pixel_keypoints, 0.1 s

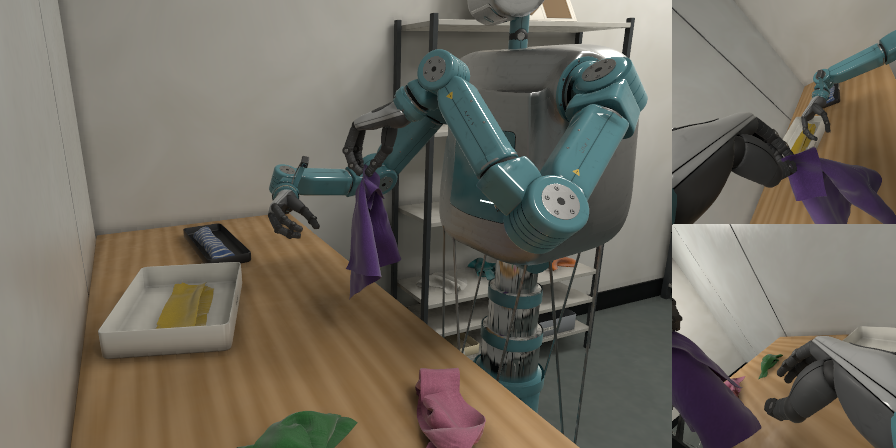R -66 6 1135, 68 53 -50, -68 22 -69, 36, tips 15 22 124, 21 72 125, 4 73 125. L 57 -103 970, -17 91 37, 89 31 -35, 0, tips 16 -41 123, 20 -57 125, 4 -56 124. Base. Camera 532, -2 -96 -29

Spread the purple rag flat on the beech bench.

R435463499480498499460507495t500500500i500499500 L544322500535419502528416500t502480491i499514494m501505498 B500500500
